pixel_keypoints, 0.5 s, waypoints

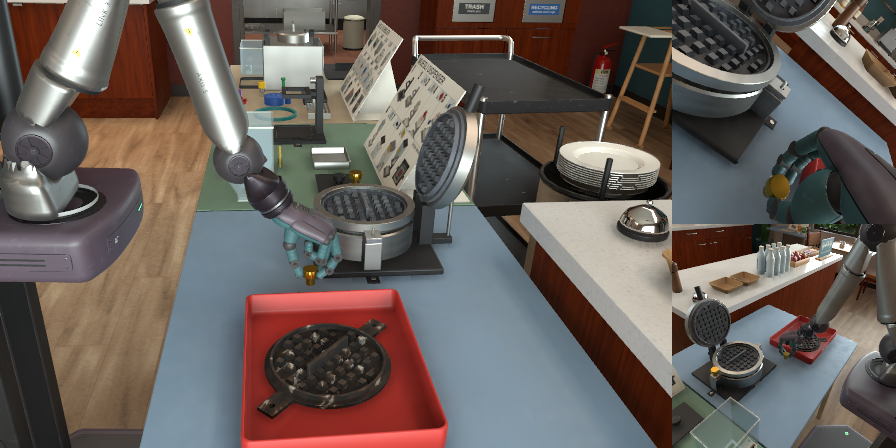R -43 77 1052, -3 90 43, 99 -3 12, 20, tips 15 28 125, 24 63 126, 6 62 125, -10 41 57, -22 41 52. Base. Camera 581, 2 -90 -44

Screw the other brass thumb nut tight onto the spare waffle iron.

R508378494499479494513478495t503521494i498488496m500492497r500502499l500500500
